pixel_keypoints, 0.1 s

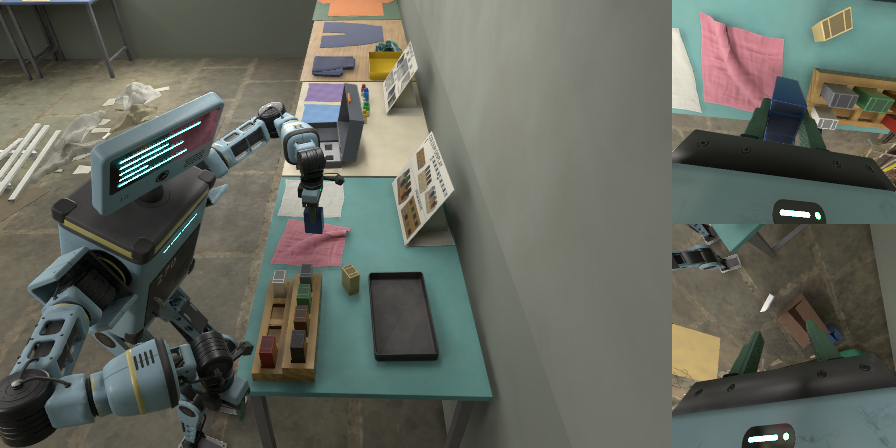R -242 413 1021, 0 76 65, 93 24 -27, 60. L -70 -28 1479, 2 76 65, -15 64 -75, 37. Base. Camera 1975, -2 -77 -64

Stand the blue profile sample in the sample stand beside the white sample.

R383731500 L469452479468505483474491477 B500500500
